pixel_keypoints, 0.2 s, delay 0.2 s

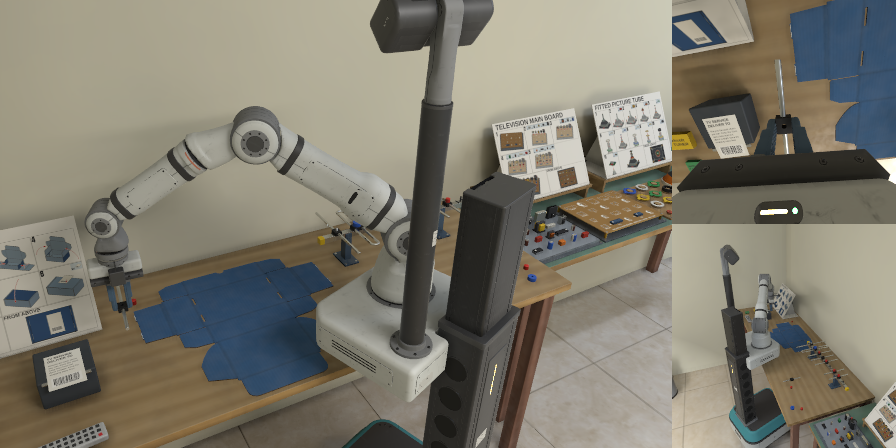R -494 182 1351, -3 87 49, 91 -19 37, 21. Base. Camera 1003, 2 -87 -49

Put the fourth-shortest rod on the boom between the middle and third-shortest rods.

R331523550331589549344585546 B500500500
